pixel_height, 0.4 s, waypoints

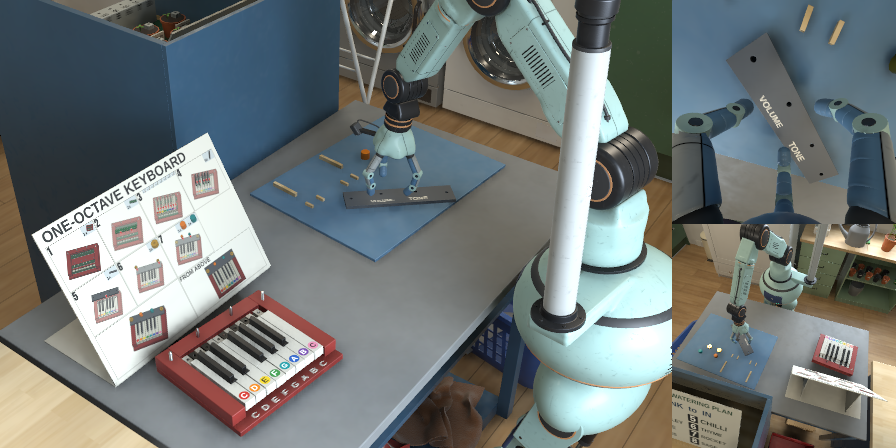R 127 1088 1659, -10 100 2, 77 7 63, 77, tips 0 -47 146, 41 23 146, -40 23 147. Base. Camera 1140, 1 59 81, 100 -1 0

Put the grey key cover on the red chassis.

R381183050491555504501t500500500i500500500m500500500 B500500500
